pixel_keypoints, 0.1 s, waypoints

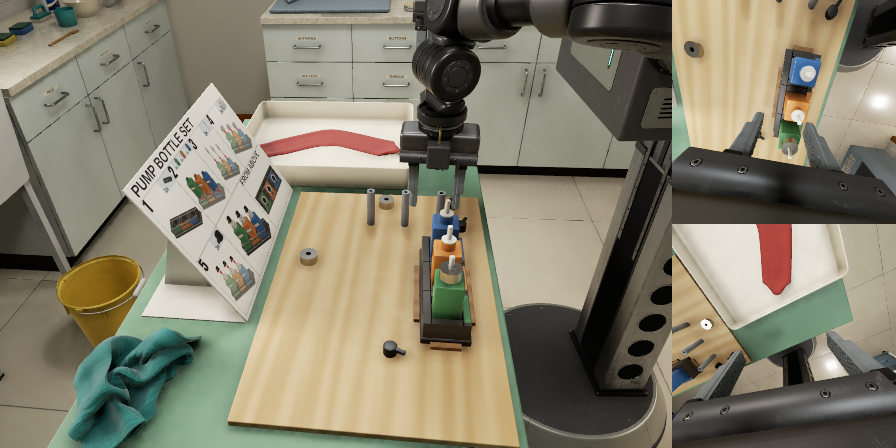R 205 -396 1201, 4 81 59, 34 -57 75, 110. L 155 -40 829, 4 81 59, 98 8 -17, 54. Camera 668, -4 -81 -59

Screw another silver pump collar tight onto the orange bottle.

R592156499 L583345610596432623560449581
